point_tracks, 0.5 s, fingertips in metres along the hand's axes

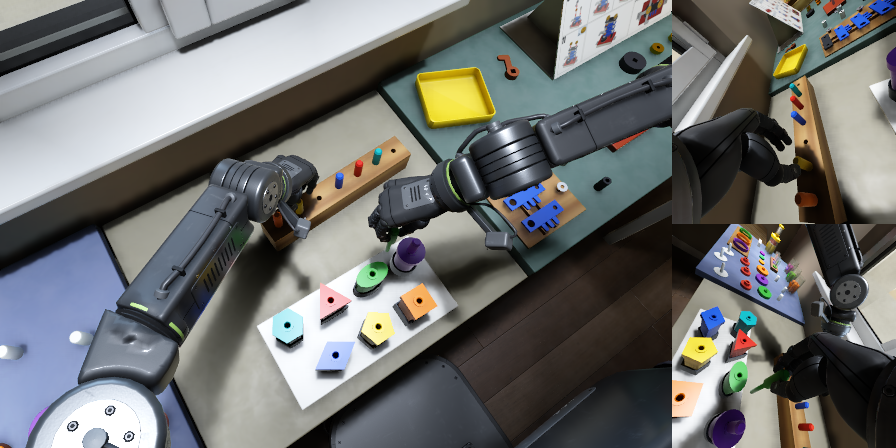R 85 11 604, -4 37 93, -100 3 -6, 8, tips 12 29 105, 20 51 105, 5 49 105, -9 35 50, -18 34 45. L -61 -46 705, -4 38 93, -49 80 -35, 26, tips 13 -20 104, 19 -59 105, 5 -59 105, -8 -34 55, -18 -33 50. Base. Camera 1535, 5 -37 -93
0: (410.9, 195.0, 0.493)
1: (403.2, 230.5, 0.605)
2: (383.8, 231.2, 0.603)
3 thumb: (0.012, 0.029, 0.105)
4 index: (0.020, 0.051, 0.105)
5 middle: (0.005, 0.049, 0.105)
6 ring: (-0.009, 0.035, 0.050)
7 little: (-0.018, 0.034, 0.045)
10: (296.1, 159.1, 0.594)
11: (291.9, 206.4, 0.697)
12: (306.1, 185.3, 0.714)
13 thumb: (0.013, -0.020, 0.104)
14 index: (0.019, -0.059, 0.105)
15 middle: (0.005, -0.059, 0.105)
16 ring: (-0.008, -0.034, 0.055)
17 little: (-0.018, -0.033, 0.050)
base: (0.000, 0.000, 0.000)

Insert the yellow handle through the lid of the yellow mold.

0: (410.6, 195.4, 0.493)
1: (400.0, 231.0, 0.605)
2: (386.4, 231.5, 0.603)
3 thumb: (0.013, 0.036, 0.103)
4 index: (0.019, 0.046, 0.104)
5 middle: (0.006, 0.047, 0.104)
7 little: (-0.018, 0.035, 0.045)
10: (294.3, 158.8, 0.604)
11: (290.7, 205.4, 0.707)
12: (303.9, 184.1, 0.724)
15 middle: (0.005, -0.058, 0.105)
17 little: (-0.017, -0.033, 0.050)
